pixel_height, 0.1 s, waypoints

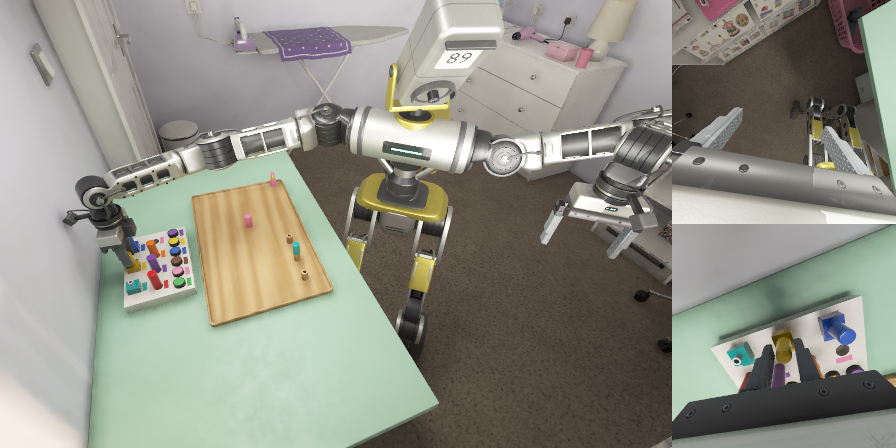R -522 705 639, 0 100 0, -28 0 96, 29. L 488 484 495, 0 100 0, -95 0 30, 110. Base. Camera 781, 2 67 74, 100 -3 0

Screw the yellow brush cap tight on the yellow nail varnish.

R127256075500502500500 L578243297
